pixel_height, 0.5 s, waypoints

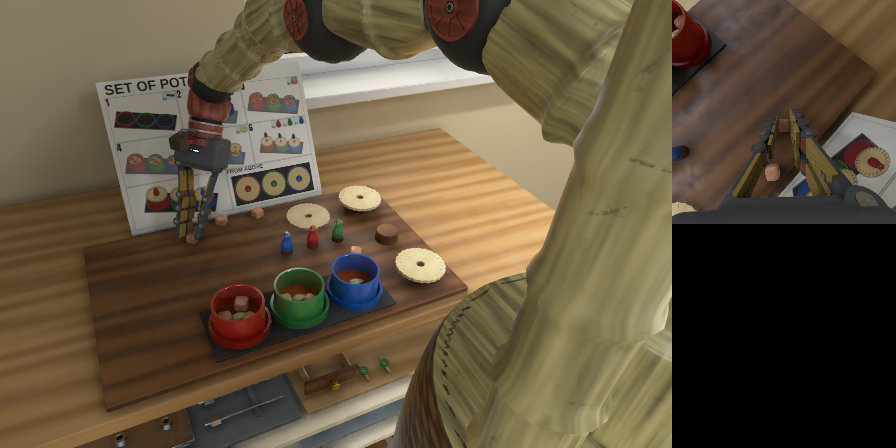R -245 605 786, -14 90 -41, -95 0 32, 19. Base. Camera 651, 3 59 80, 100 -6 0

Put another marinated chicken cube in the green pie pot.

R205209110509495497497 B500500500
